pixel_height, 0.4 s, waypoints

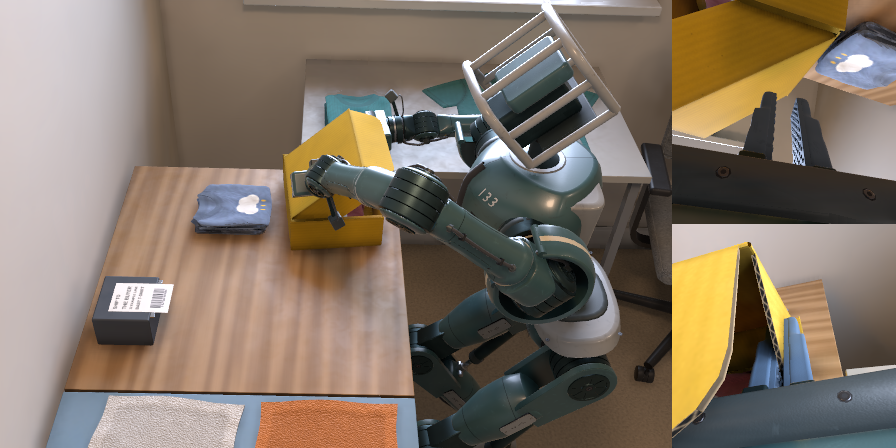R 36 1076 1550, -99 7 -11, -11 1 99, 3. L -13 1031 1293, -12 70 71, -98 1 -18, 15. Base. Camera 1220, 2 66 75, 100 -3 0

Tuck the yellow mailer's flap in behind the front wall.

R336135142500500499501 L312184187498501496495 B500500500
